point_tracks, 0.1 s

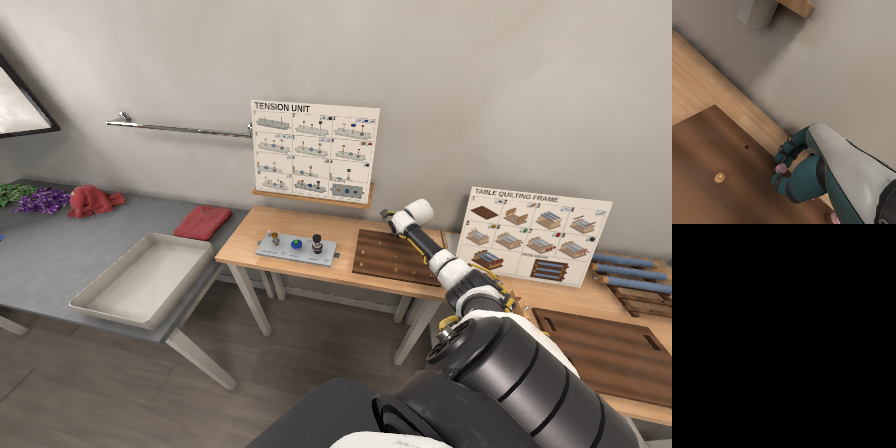R 249 37 919, -1 74 67, 5 -67 74, 15, tips 15 32 124, 24 62 125, 7 62 125, -9 40 65, -22 39 59. Base. Head -37 41. Camera 1483, 1 -74 -67
0: (402.1, 209.1, 0.838)
1: (396.4, 235.0, 0.906)
2: (395.2, 229.0, 0.931)
3: (0.015, 0.032, 0.124)
4: (0.024, 0.062, 0.125)
5: (0.007, 0.062, 0.125)
6: (-0.009, 0.040, 0.065)
7: (-0.022, 0.039, 0.059)
base: (0.000, 0.000, 0.000)
head: (-0.642, 0.719)

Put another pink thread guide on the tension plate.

0: (402.1, 209.3, 0.838)
1: (396.2, 234.4, 0.909)
2: (395.3, 229.7, 0.929)
3: (0.015, 0.036, 0.124)
4: (0.024, 0.058, 0.125)
5: (0.007, 0.057, 0.125)
6: (-0.010, 0.040, 0.065)
7: (-0.021, 0.039, 0.059)
